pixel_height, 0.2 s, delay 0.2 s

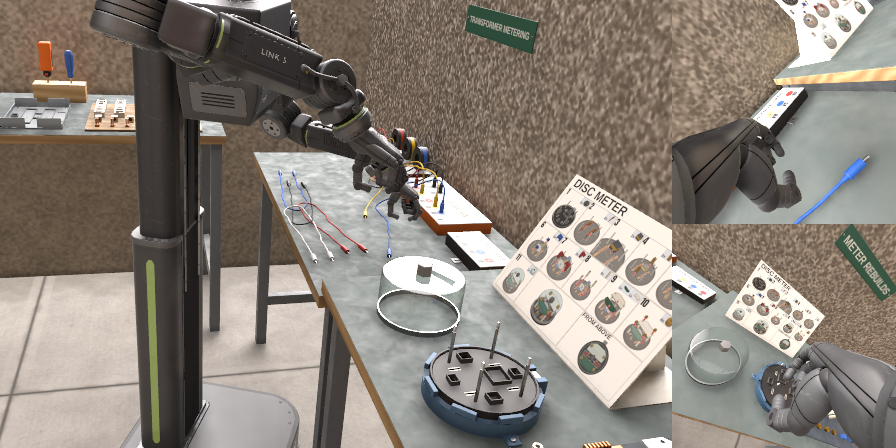R 101 379 994, 0 100 0, 100 0 1, 12, tips 14 22 91, 14 57 92, 5 37 62, -8 34 55, -18 33 50. L 232 660 1549, 0 98 -20, -98 4 21, 12, tips 14 -22 91, 14 -56 92, 5 -37 62, -8 -34 55, -18 -33 50. Base. Camera 731, 3 40 91, 100 -8 0

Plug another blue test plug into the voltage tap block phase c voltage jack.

R377193352500500500499t500499500i501500500m500500500r500500500l500500500 L392230054466486509501t499500500i500500500m500500500r500500499l500500500 B500500500
